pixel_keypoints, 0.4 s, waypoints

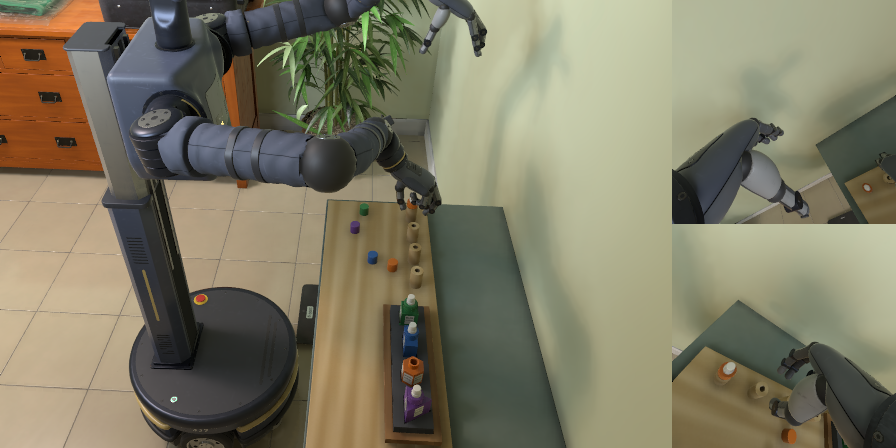R 185 -41 1337, -2 75 66, 99 12 -11, 37, tips 15 21 124, 24 72 125, 6 73 126, -10 40 66, -21 39 60. L 249 -378 1236, -2 75 66, -100 -3 1, 96, tips 15 12 123, 21 -106 124, 4 -106 125, -13 -107 122, -28 -104 102. Base. Camera 985, 2 -75 -66

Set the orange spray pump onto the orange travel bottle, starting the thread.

R583385546566450535589443552t500500500i500500500m500499500r500500500l500500500 L622156500 B500500500
